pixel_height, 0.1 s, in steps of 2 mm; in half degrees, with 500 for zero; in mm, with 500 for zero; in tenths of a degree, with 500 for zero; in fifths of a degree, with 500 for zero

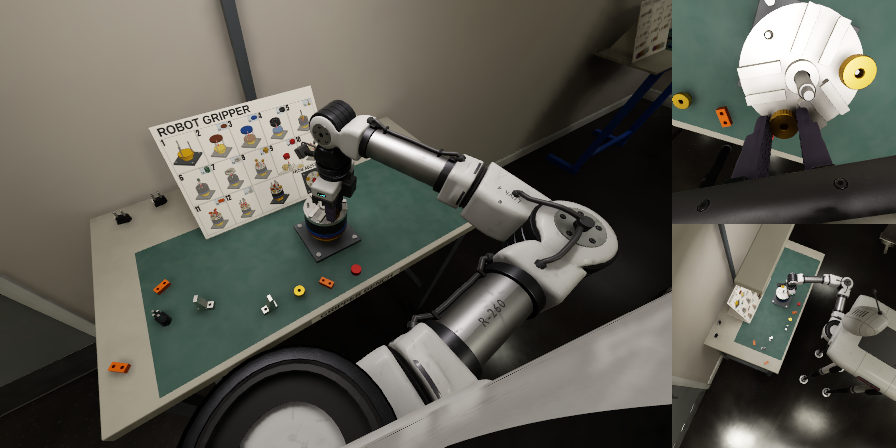R -4 483 428, 0 100 0, 42 0 91, 25. Base. Head -21 51. Camera 1469, 0 78 63, 100 0 0

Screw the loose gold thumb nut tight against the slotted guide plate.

R333211493500565500475 B500500500
